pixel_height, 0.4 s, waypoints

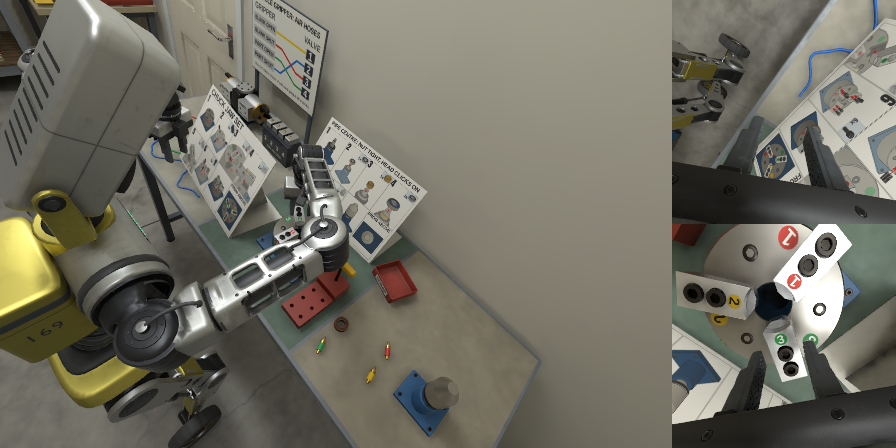R 41 690 610, 0 100 0, -99 0 -13, 40. L -324 608 687, 0 100 0, 41 0 91, 43. Base. Camera 820, 17 75 63, 98 -21 0

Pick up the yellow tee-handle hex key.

R329234182500452501500 L175152212 B500500500
